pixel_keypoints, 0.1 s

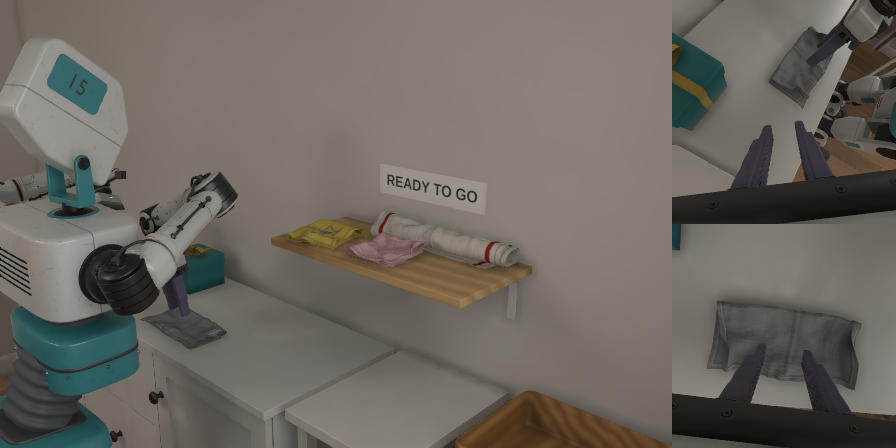R -415 220 1849, 14 91 39, 67 21 -71, 52. L -599 72 1987, 42 90 -8, -15 -2 -99, 32. Base. Camera 839, -1 -96 -29

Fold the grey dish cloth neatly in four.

R335573504338626506353640503 L273479500 B500500500
